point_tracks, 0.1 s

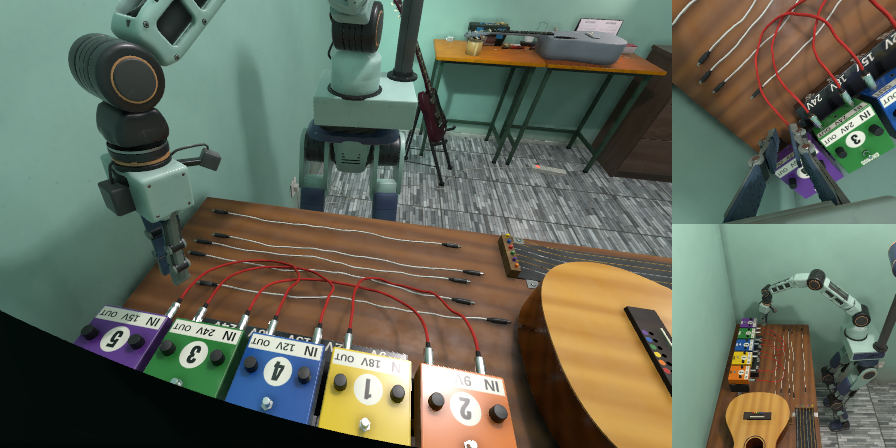R -256 67 493, -10 80 59, 81 42 -42, 21. Base. Camera 545, 1 -73 -69
0: (154.0, 201.3, 0.422)
1: (164.7, 259.4, 0.501)
2: (179.9, 271.7, 0.484)
base: (0.000, 0.000, 0.000)

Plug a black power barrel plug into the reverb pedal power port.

0: (162.5, 195.7, 0.434)
1: (173.4, 250.2, 0.518)
2: (182.2, 265.4, 0.496)
